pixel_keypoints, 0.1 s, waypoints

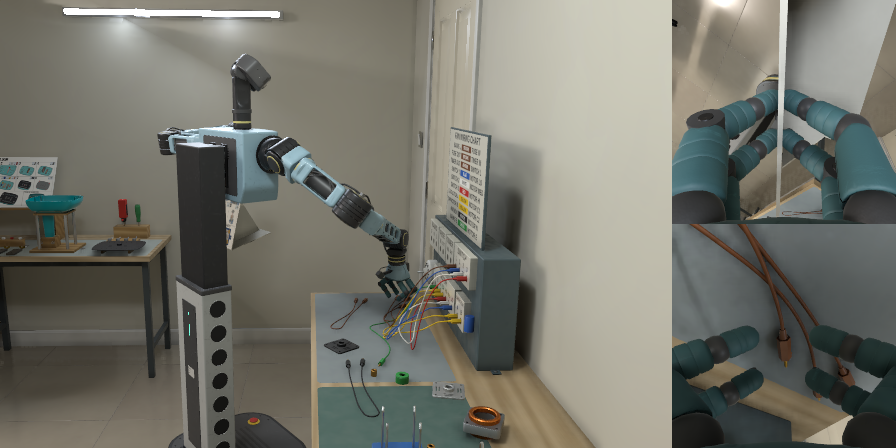R 212 261 2054, 5 96 26, -63 -17 76, 31, tips 19 -23 109, 19 24 109, -19 24 109, -19 -24 109. L -471 -187 2568, -21 98 5, 77 13 62, 0, tips 19 4 129, 19 -9 129, -19 -9 130, -19 3 129. Base. Camera 713, 1 -98 -21

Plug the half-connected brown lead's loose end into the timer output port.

R560562500565614502556610498t500506500i500494500m500494500r500506500 L396393500392434500388433500t500482489i500533475m501538468r501466473 B500501500
